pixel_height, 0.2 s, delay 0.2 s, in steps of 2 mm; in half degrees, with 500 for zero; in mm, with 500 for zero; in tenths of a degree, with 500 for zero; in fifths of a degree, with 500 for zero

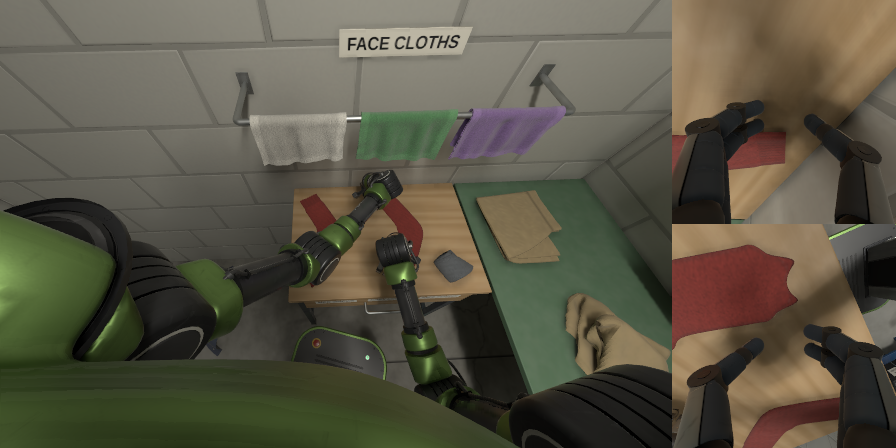R 175 782 296, -2 100 -4, -48 -4 -87, 44, tips 0 -31 146, 12 30 146, -12 30 146. L 133 801 576, 1 99 15, -46 -13 88, 44, tips 0 31 145, 12 -30 147, -12 -30 147. Base. Head 14 60. Camera 1637, 0 87 50, 100 0 0

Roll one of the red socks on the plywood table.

R379264420505497498499t500500500i500500500m500500500 L369198418498500502501t500500500i500500500m500500500 B500500500
